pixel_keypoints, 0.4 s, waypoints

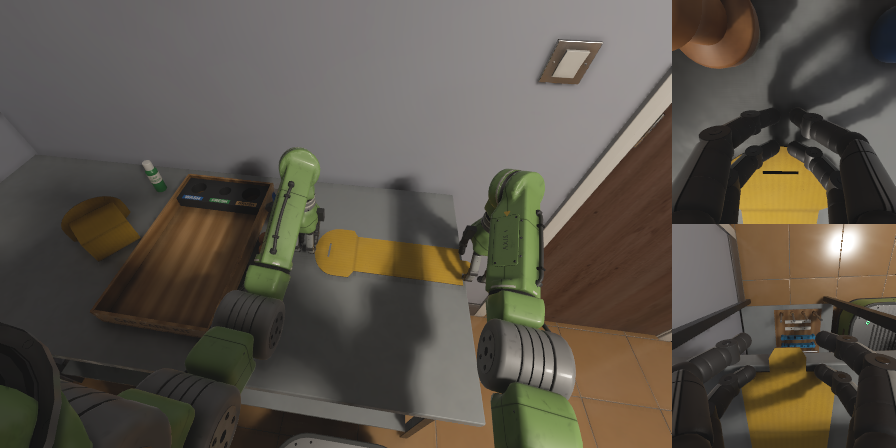R 341 100 774, 0 65 76, -15 76 -64, 60, tips 18 -38 147, 18 38 147, -18 39 146, -18 -38 146. L -76 51 813, 0 65 76, 16 -75 64, 7, tips 19 12 147, 18 -11 146, -18 -12 147, -18 12 146. Base. Camera 670, 0 -65 -76

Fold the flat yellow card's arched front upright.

R650516502631539505635581499t500500500i500500500m500498501r500499500 L472464451477506460473522453t500500499i500500500m500499500r500500501 B500500500
